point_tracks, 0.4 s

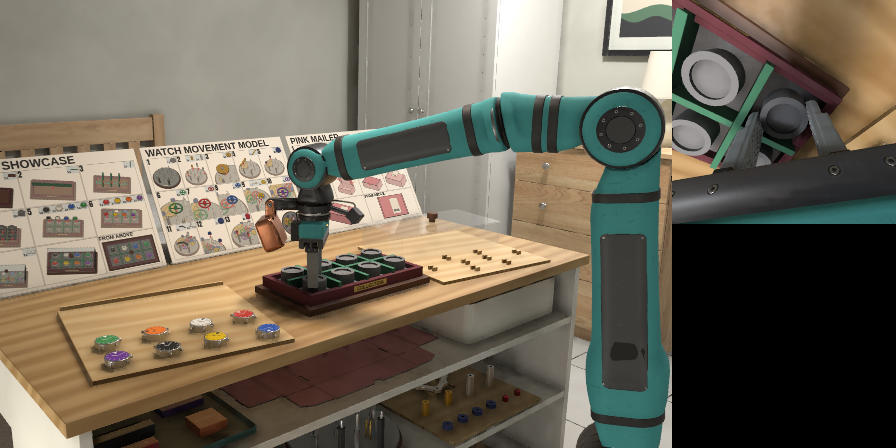R -43 106 1377, 0 97 23, -9 23 -97, 47. Base. Camera 485, 1 -97 -23
0: (313.4, 217.5, 1.349)
1: (315.6, 271.1, 1.409)
2: (311.6, 281.4, 1.344)
base: (0.000, 0.000, 0.000)

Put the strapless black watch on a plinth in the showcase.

0: (313.5, 218.1, 1.349)
1: (316.2, 270.5, 1.417)
2: (311.2, 283.2, 1.338)
